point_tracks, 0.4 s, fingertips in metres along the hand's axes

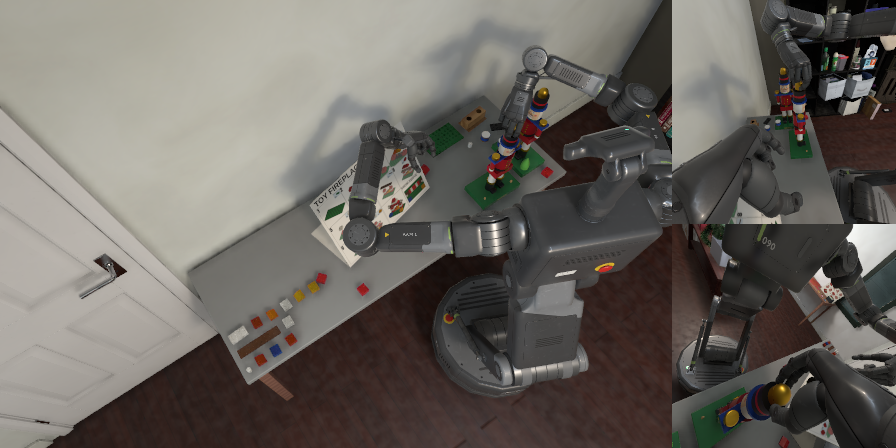R 566 -305 1579, 7 45 89, -39 83 -39, 26, tips 15 24 124, 24 66 125, 6 66 125, -10 40 66, -21 39 59. L 278 -196 1540, 45 67 59, -66 69 -29, 39, tips 15 -9 124, 15 -84 125, 6 -43 74, -10 -40 66, -22 -39 60. Base. Camera 1684, -8 -45 -89
0: (523.2, 102.2, 1.472)
1: (514.9, 121.7, 1.588)
2: (511.3, 132.8, 1.570)
3 thumb: (0.015, 0.024, 0.124)
4 index: (0.024, 0.066, 0.125)
5 middle: (0.006, 0.066, 0.125)
6 ring: (-0.010, 0.040, 0.066)
7 little: (-0.021, 0.039, 0.059)
10: (410.6, 129.7, 1.469)
11: (418.8, 166.3, 1.531)
12: (430.3, 153.7, 1.548)
13 thumb: (0.015, -0.009, 0.124)
14 index: (0.015, -0.084, 0.125)
15 middle: (0.006, -0.043, 0.074)
16 ring: (-0.010, -0.040, 0.066)
17 little: (-0.022, -0.039, 0.060)
base: (0.000, 0.000, 0.000)

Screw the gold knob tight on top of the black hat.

0: (522.9, 102.1, 1.471)
1: (516.0, 124.5, 1.582)
2: (510.1, 129.6, 1.575)
3 thumb: (0.017, 0.043, 0.120)
4 index: (0.023, 0.059, 0.123)
5 middle: (0.006, 0.058, 0.122)
6 ring: (-0.010, 0.040, 0.063)
7 little: (-0.021, 0.039, 0.056)
10: (410.6, 129.7, 1.469)
11: (418.7, 166.2, 1.531)
12: (430.2, 153.7, 1.549)
15 middle: (0.006, -0.043, 0.073)
